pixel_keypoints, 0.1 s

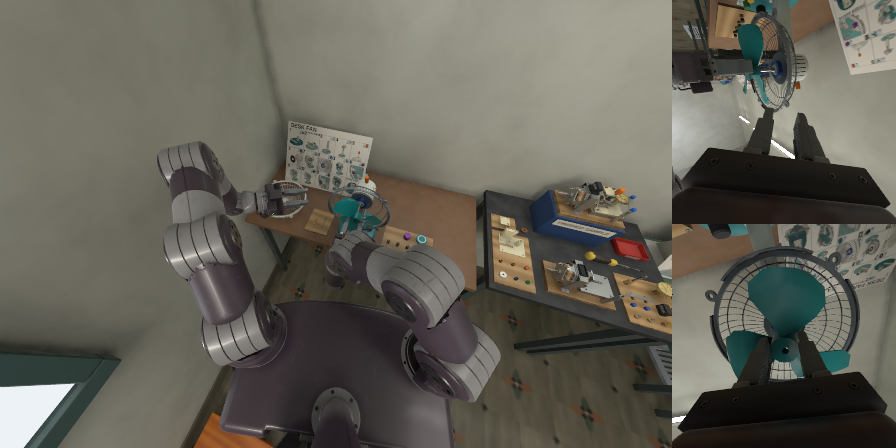R 68 -5 832, 31 -80 51, -95 -30 11, 39. L -113 -92 770, 94 -12 33, -21 -95 24, 30. Base. Camera 900, 0 -55 -84

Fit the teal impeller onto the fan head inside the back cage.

R509535505520495507515493502 L431463500 B500500500
